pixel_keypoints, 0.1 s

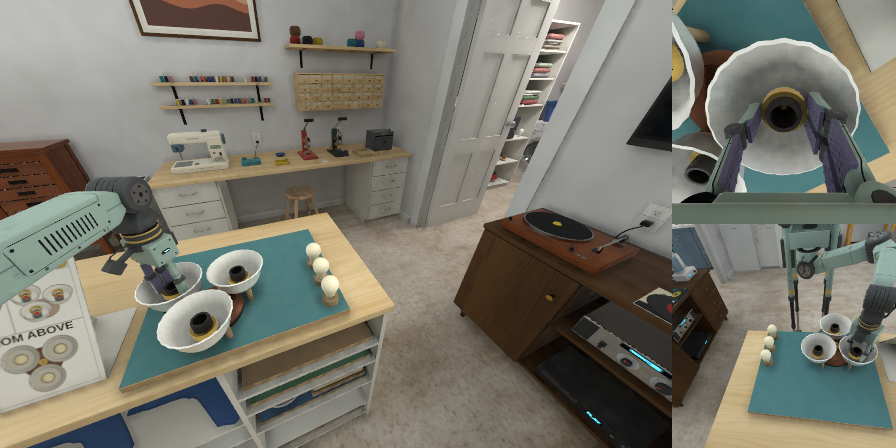R -402 152 552, 0 84 54, -95 -17 26, 50. Base. Camera 529, 0 -84 -54

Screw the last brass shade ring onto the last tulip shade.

R317536505346598502330586507 B500500500
